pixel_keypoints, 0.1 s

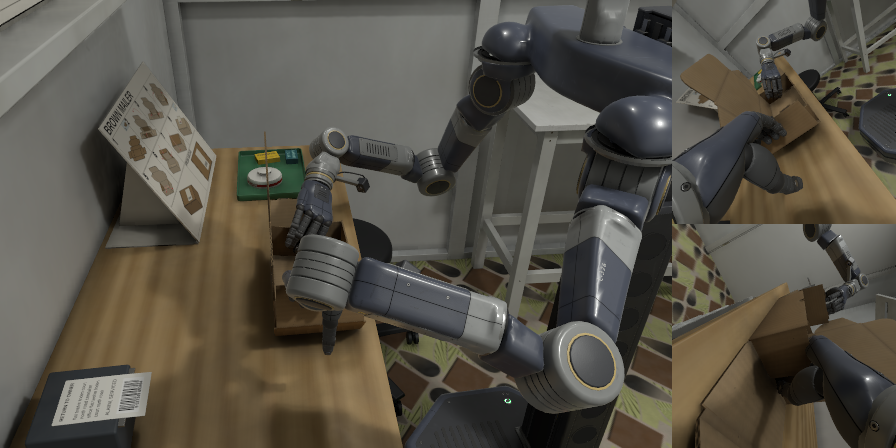R -71 53 1164, -48 87 13, 27 29 -92, 1, tips 11 39 123, 22 55 122, 4 54 120, -13 53 117, -28 82 109. L -16 143 836, -1 78 62, 12 62 -77, 70, tips 15 -6 125, 21 -89 126, 4 -92 125, -12 -90 122, -28 -92 108. Base. Camera 678, 0 -85 -53

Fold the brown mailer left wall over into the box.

R491464503463539500464543505t503506498i499495498m500497499r500498499l501500500 L486534520488646538484599508t502476498i500514500m500507500r500501500l500501500 B500500500
